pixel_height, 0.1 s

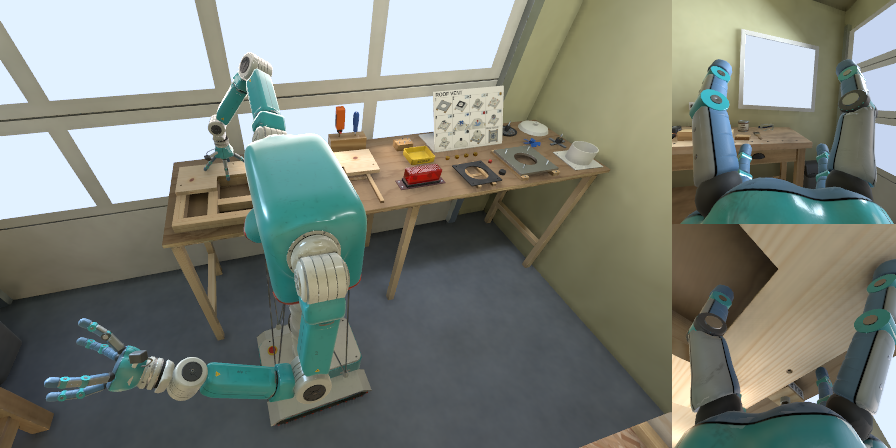R -465 857 1208, 0 100 0, -24 0 97, 126, tips 0 -71 123, 96 0 109, 0 71 123, -95 0 109. L -480 615 246, -86 -51 -3, 36 -65 67, 126, tips 0 73 123, 73 0 123, 0 -73 123, -73 0 123. Base. Camera 910, 2 70 71, 100 -3 0

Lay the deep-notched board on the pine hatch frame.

R226166067501500501499t500498500i500500501m500502500r504500504 L069359296 B500500500
